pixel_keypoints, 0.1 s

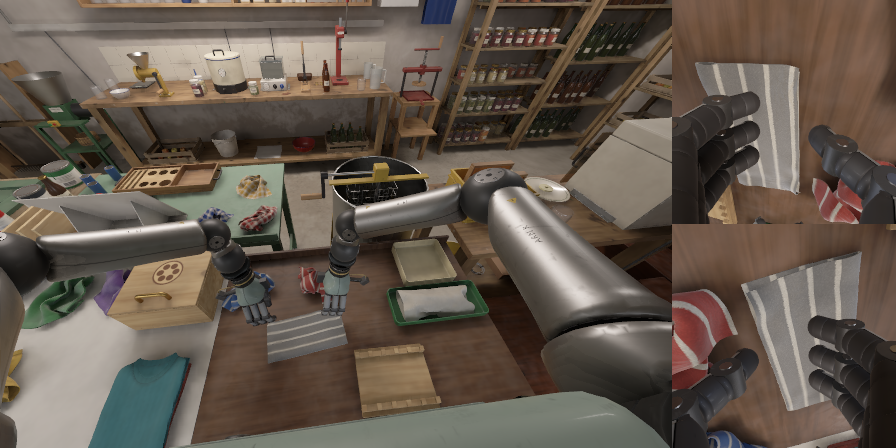R -18 251 714, -18 82 55, 11 57 -82, 37, tips 0 -28 145, 23 26 147, 0 26 147, -23 26 147. L -214 268 693, 23 79 57, -10 -56 82, 36, tips 0 28 145, 23 -26 147, 0 -26 147, -23 -26 146. Base. Camera 779, 0 -69 -73

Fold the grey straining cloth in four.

R503577494496603502496629490t500500500i500501500m500500500r500500500 L417591499435614504431642493t500500500i500499500m500500500r500500500 B500500500
